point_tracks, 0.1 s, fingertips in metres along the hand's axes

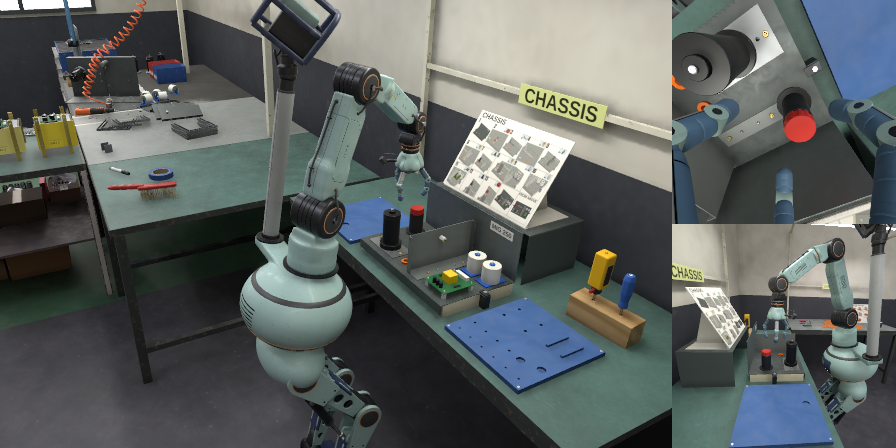R 249 -112 1904, 1 88 48, 54 -41 73, 89, tips 0 -53 146, 45 26 146, -45 27 147. Base. Camera 961, 0 -89 -45
0: (408.9, 158.1, 1.846)
1: (399.7, 196.4, 1.864)
2: (413.8, 184.9, 1.944)
3 thumb: (0.000, -0.053, 0.146)
4 index: (0.045, 0.026, 0.146)
5 middle: (-0.045, 0.027, 0.147)
base: (0.000, 0.000, 0.000)

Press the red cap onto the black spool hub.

0: (399.6, 151.0, 1.817)
1: (390.2, 189.9, 1.834)
2: (405.0, 178.6, 1.915)
3 thumb: (0.000, -0.052, 0.146)
4 index: (0.046, 0.027, 0.146)
5 middle: (-0.046, 0.027, 0.147)
